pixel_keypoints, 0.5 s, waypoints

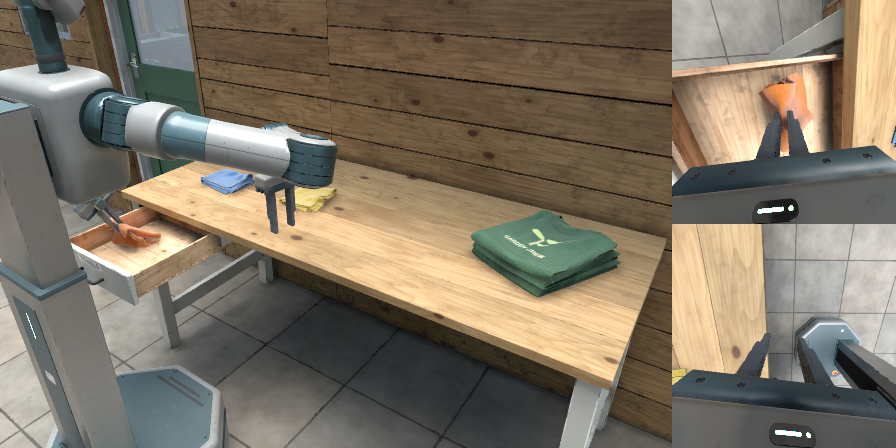R -151 3 1506, 3 89 46, -70 35 -62, 50. L -780 8 1908, 30 60 74, 51 -76 40, 12. Base. Camera 1648, -3 -88 -47

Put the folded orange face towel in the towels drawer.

R443442500 L254493493277520492273527494 B500500500
